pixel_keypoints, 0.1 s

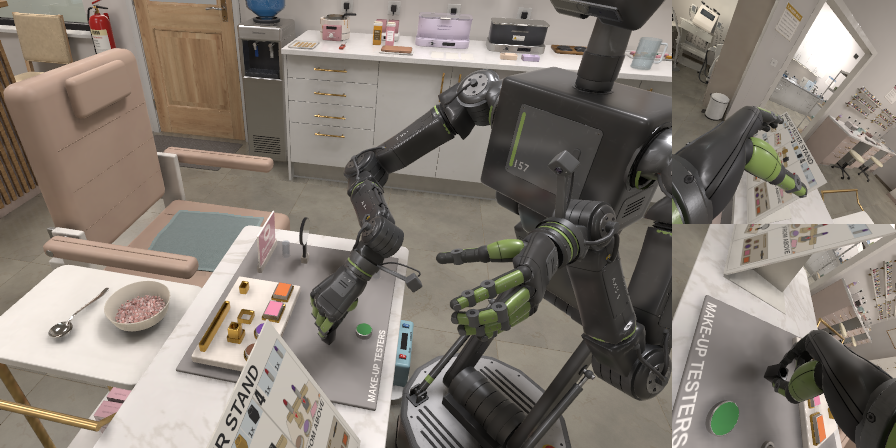R -14 215 899, -25 73 64, -64 37 -67, 8, tips 15 30 124, 16 62 125, 7 44 64, -10 41 57, -22 41 52. L 144 70 545, -96 21 16, 7 -41 91, 96, tips 15 12 123, 21 -106 124, 4 -106 125, -13 -107 122, -28 -104 102. Base. Camera 738, 2 -83 -56

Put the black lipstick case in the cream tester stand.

R487583507475638501469646506t501512497i501488497m500501498r499501499l500500499 L715554501606549501623623501 B500500500
